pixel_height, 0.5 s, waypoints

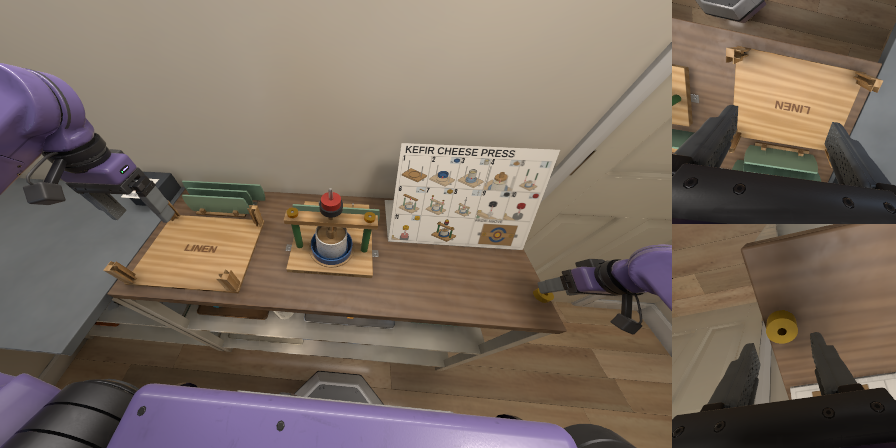R 565 546 233, 2 97 26, -100 0 8, 55. L -390 333 301, 0 100 0, -100 0 7, 94. Base. Camera 605, 0 78 63, 100 0 0

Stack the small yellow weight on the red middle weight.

R545293019 L140211272 B500500500
